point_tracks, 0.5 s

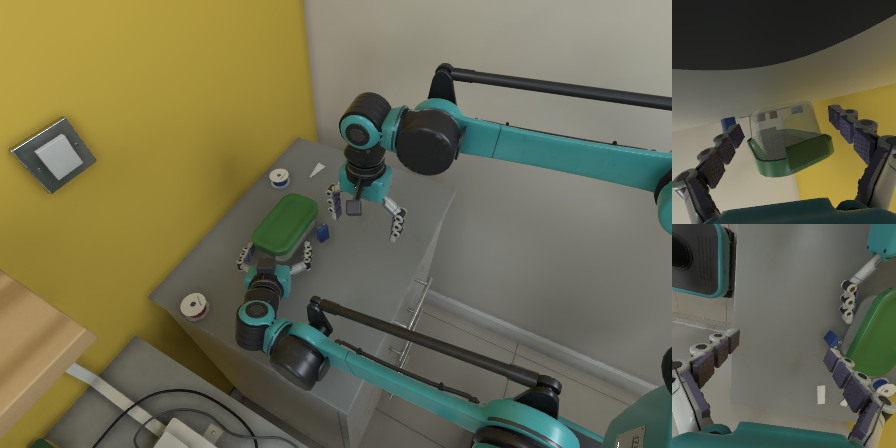R 59 6 762, 5 63 77, -87 -35 34, 116. L -131 50 866, 3 -49 87, -100 2 4, 116. Camera 720, -5 -63 -78
0: (364.3, 184.1, 0.669)
1: (394.7, 237.9, 0.739)
2: (334.6, 214.7, 0.785)
10: (269.1, 276.3, 0.761)
11: (249.7, 245.2, 0.869)
12: (307.9, 244.3, 0.863)

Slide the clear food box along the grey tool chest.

0: (364.2, 184.2, 0.669)
1: (394.7, 238.0, 0.739)
2: (334.6, 214.7, 0.785)
10: (269.4, 276.4, 0.761)
11: (256.8, 245.3, 0.868)
12: (300.4, 244.4, 0.864)
